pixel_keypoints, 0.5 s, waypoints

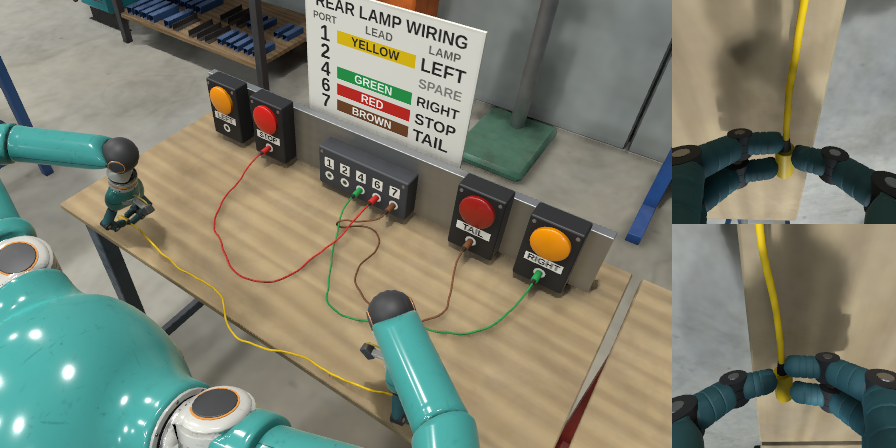R 140 318 948, 24 79 57, 52 -60 61, 6, tips 0 -14 130, 12 8 130, -12 12 131. L -491 -4 1286, -24 58 78, -59 55 -59, 7, tips 0 14 130, 12 -8 130, -12 -11 132. Base. Camera 930, 0 -72 -69

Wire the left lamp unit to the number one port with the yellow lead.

R567705500576778502581764498t500514491i500490494m500487493 L289449500288500502296492499t500486491i500508496m500513493 B527499499
